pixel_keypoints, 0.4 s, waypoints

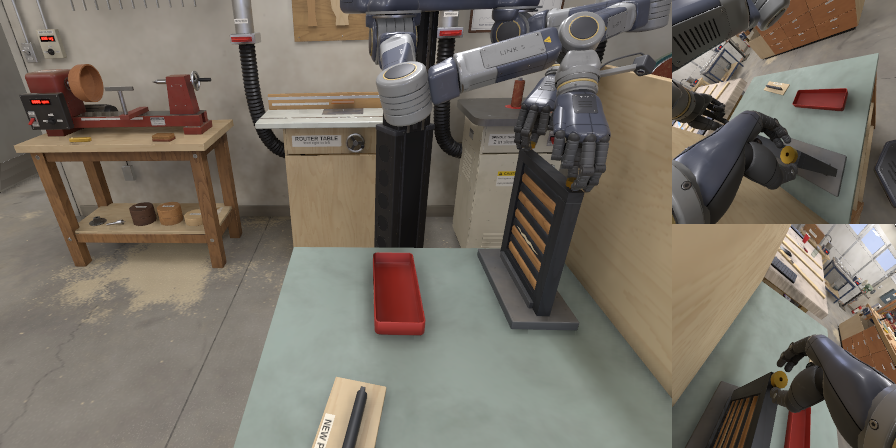R 411 -78 681, 3 88 47, -21 46 -86, 33, tips 15 23 125, 24 71 126, 6 71 125, -10 41 66, -21 39 59. L 423 -181 878, 3 88 47, 72 -34 60, 32, tips 15 -23 124, 24 -70 125, 6 -71 125, -10 -40 66, -21 -39 59. Base. Camera 578, -3 -88 -47

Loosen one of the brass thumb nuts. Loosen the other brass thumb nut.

R757324500734423497743439503t500503500i500497500m500498500r500500499l500500500 L702290500695373498687380503t500497500i500501500m500502500r500500500l500500500 B500500500
